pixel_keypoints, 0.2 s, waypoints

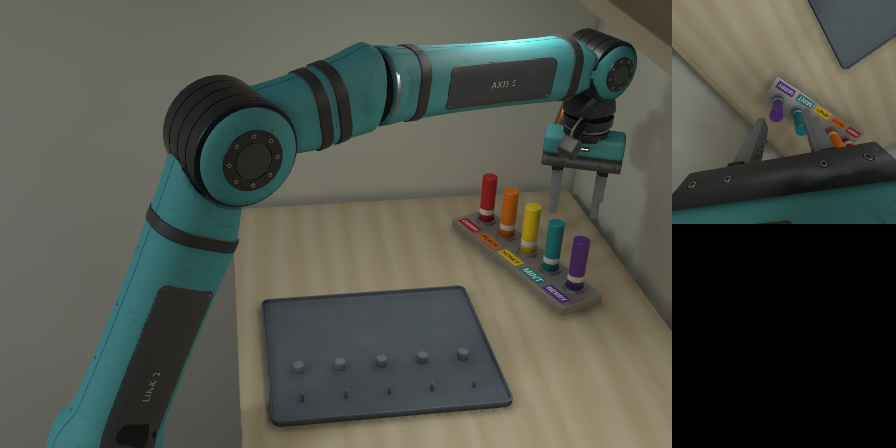R 357 -26 1318, 0 86 51, -96 -15 25, 48. Camera 823, 0 -86 -51

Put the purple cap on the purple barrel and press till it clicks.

R735365492746479492701469493
